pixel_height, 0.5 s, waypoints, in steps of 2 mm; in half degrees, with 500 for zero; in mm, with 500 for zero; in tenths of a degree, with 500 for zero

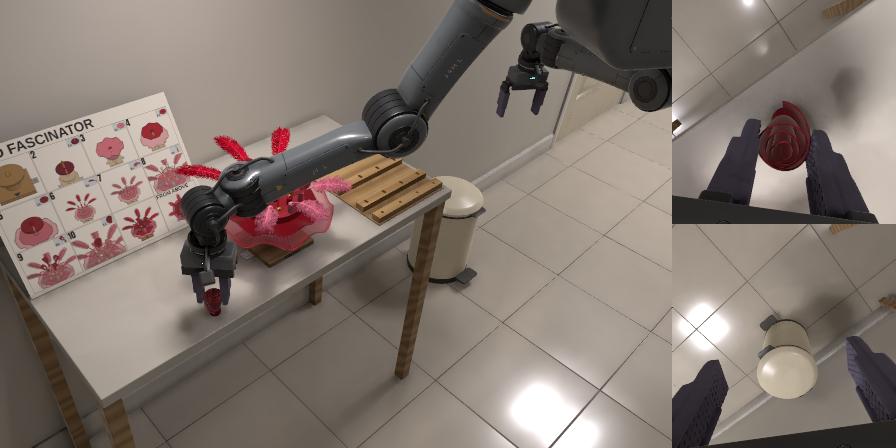R 544 775 1474, 0 100 0, -97 0 -23, 94. L -192 856 811, 0 100 0, -100 0 4, 38. Base. Camera 1703, 3 63 77, 100 -5 0

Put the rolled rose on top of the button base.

L212255470500498500499 B500500500
